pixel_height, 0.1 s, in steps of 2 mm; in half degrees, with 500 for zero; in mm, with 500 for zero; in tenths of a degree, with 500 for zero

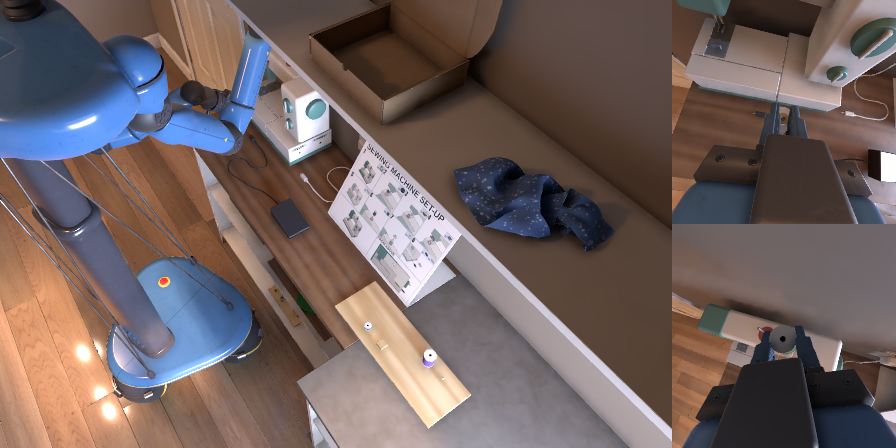R -125 1001 1425, 35 71 62, 87 0 -49, 32. L -303 1201 1348, 57 71 42, 59 0 -81, 14. Base. Camera 2168, 0 81 59, 100 0 0

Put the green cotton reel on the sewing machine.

R291038584500502500468 L244111483500500500486
